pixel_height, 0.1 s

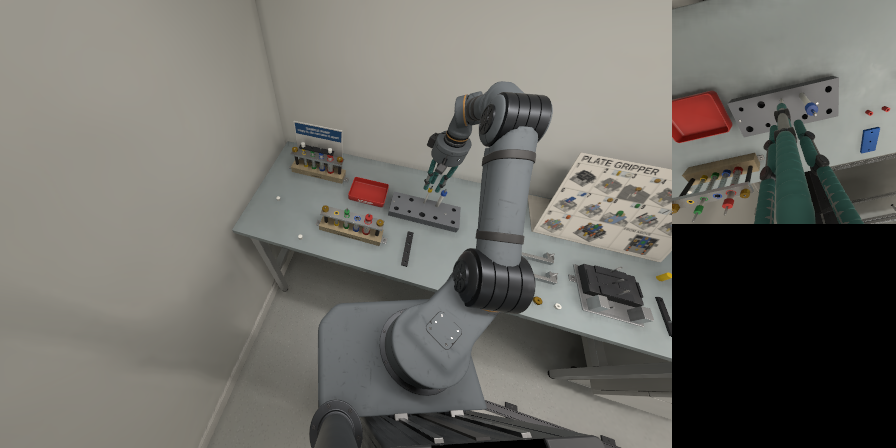R 350 690 606, 0 100 0, 98 0 22, 32. Camera 826, 0 84 54, 100 0 0

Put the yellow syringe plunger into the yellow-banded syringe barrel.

R430187118500500500500
